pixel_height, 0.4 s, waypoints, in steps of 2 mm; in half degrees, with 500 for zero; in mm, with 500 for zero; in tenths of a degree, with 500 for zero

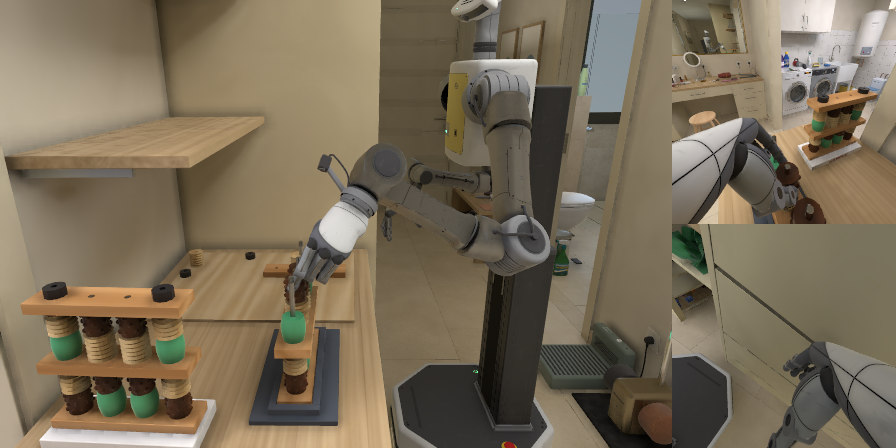R 249 558 1602, 38 93 0, -93 38 0, 104, tips 9 -10 133, 25 112 135, 7 113 135, -11 113 131. L -67 319 683, -53 84 11, 17 -3 99, 18, tips 15 -28 134, 17 -75 135, 7 -48 67, -11 -47 60. Base. Camera 1400, 0 31 95, 100 1 0

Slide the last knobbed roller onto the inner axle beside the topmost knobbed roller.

R403230421i500500500m500500500r500500500 L297277541500500500502t500501500i500499500m500500500r500500500 B500500500
